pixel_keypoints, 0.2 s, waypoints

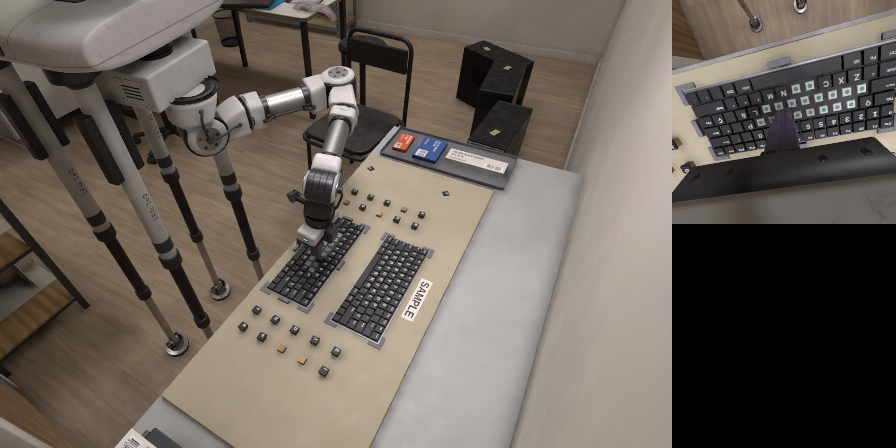R -47 68 1018, -7 65 75, 51 -63 59, 0. Base. Camera 807, -5 -70 -71

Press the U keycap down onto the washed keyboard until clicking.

R485496502478546503482538503
